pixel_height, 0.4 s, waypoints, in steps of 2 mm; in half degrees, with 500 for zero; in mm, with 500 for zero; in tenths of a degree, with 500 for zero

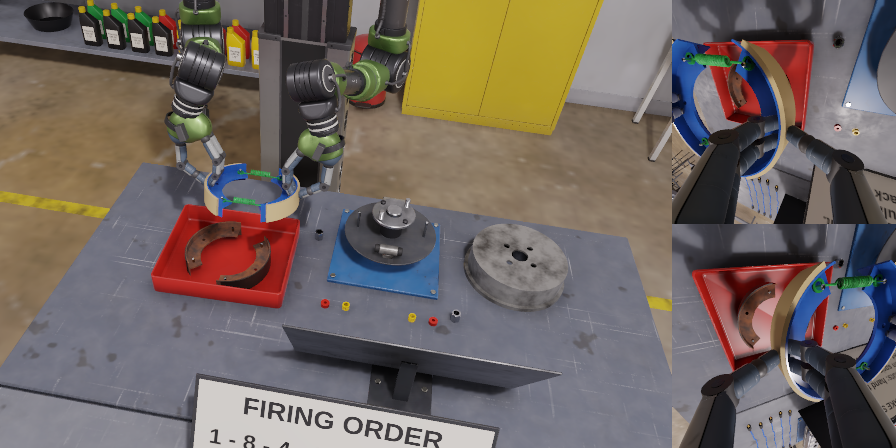R -213 760 961, 31 92 -23, 94 -33 -8, 2, tips 0 -12 144, 12 7 146, -12 7 146. L -23 760 934, -36 92 -12, 92 33 -21, 2, tips 0 10 144, 12 -10 146, -12 -10 146. Base. Camera 1821, 5 67 74, 100 -7 0

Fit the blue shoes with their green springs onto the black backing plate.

R213170530499501499498t500526486i500477487m500476487 L302184530499501500498t500475486i500523489m500523487 B500500500
